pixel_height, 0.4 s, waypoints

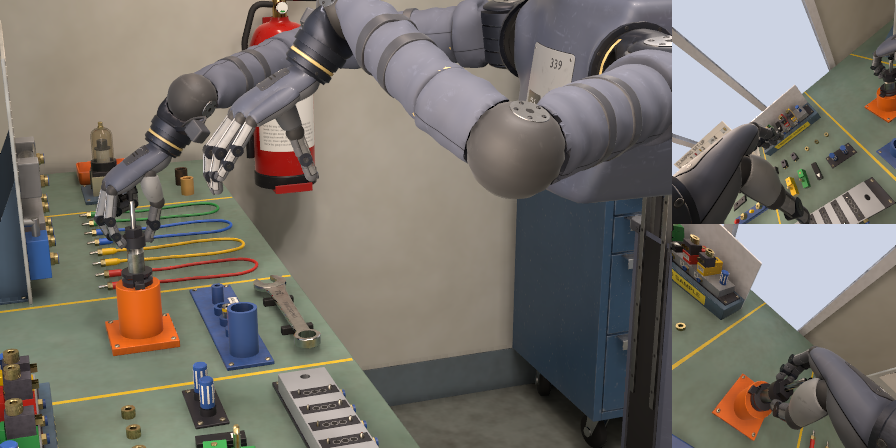R -311 532 1570, 0 100 0, -93 0 -36, 25, tips 15 27 124, 24 68 125, 6 67 125, -10 40 58, -21 40 53. L -95 364 1286, 0 100 0, 97 0 25, 96, tips 15 12 123, 21 -106 124, 4 -106 125, -13 -107 122, -28 -104 102. Base. Camera 697, -1 31 95, 100 2 0

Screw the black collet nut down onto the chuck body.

R133234166500597500485t503518495i498491498m499491497r499502498l500501499 L262175334500500500500 B500500500
